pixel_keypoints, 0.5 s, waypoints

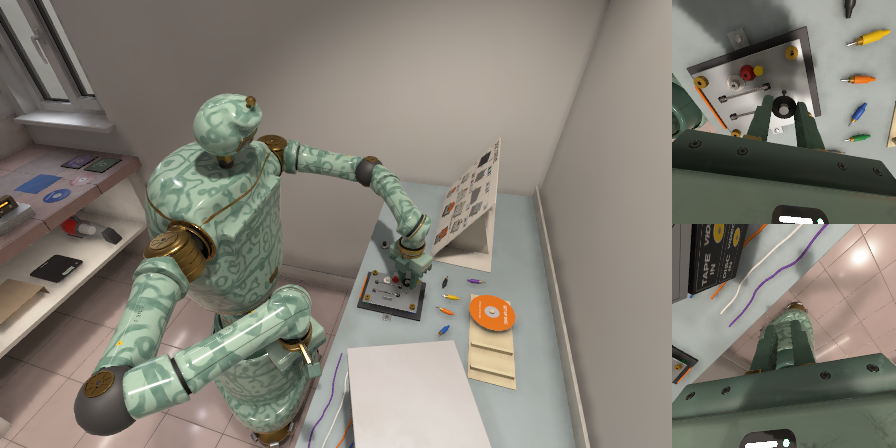R -73 314 768, 5 77 64, -74 45 -49, 18. L 205 164 1019, 5 77 63, 67 44 -59, 28. Base. Camera 857, -5 -77 -63

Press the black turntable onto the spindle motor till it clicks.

R459667501472706500459723500 L573544509575594511564582505 B500500500
